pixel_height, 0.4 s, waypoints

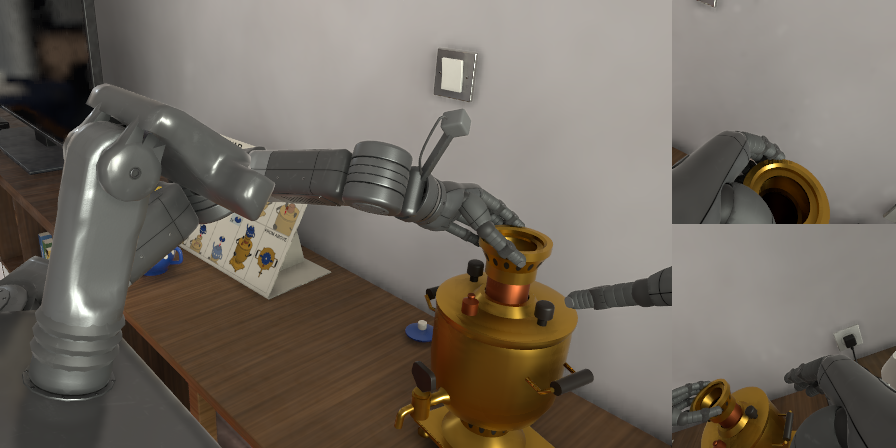R 267 247 452, -37 48 80, 92 7 38, 96, tips 15 -12 123, 21 106 124, 4 106 125, -13 107 122, -28 104 102. L 242 310 696, 79 58 -20, -24 0 -97, 83, tips 15 -1 124, 21 -101 124, 4 -98 125, -13 -92 121, -27 -92 108. Camera 652, 1 39 92, 100 -4 0

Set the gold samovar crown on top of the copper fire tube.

R631292405 L513244337500500500485t501486500i499510501m501504500r500500500l500498500
